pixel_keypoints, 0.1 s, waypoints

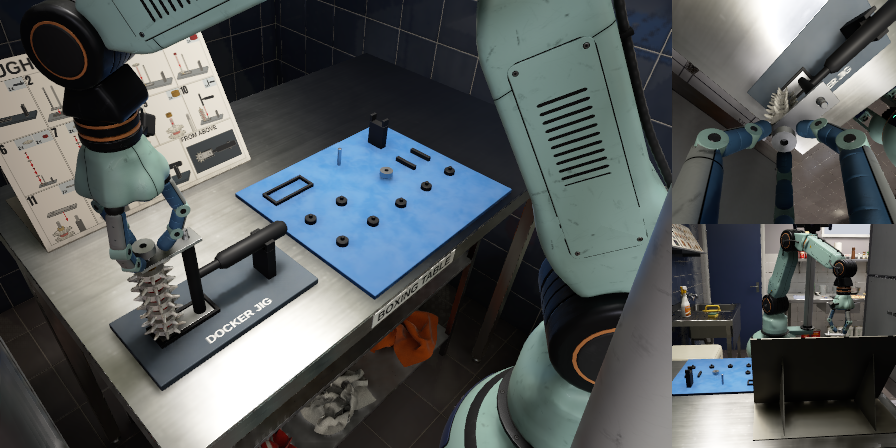R -231 27 604, -4 76 64, 87 35 -36, 32, tips 0 -24 146, 20 12 146, -21 12 146. Base. Camera 598, 4 -76 -65

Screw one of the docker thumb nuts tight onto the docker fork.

R284406500293521499322543501t500502500i498499500m501499500 B500500500
